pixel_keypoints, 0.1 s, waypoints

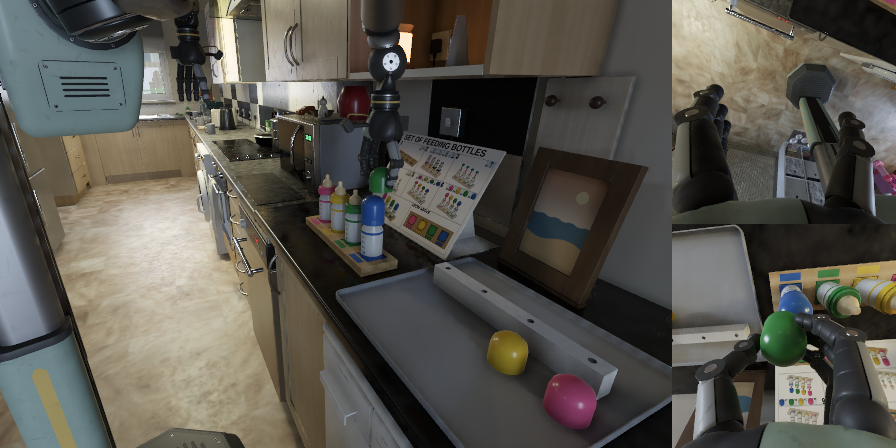R 101 -102 782, 0 93 36, -41 -33 85, 45, tips 0 -33 144, 23 20 146, 0 31 146, -23 21 146. L -411 -376 1037, 0 93 37, 63 29 -72, 126, tips 0 76 145, 23 -74 147, 0 -74 147, -23 -74 147. Base. Camera 1331, 0 -93 -37

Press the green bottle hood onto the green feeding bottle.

R527334573530415580520408561t500525492i500486495m500486497r500487496 L355242501370310500353308500 B500500500
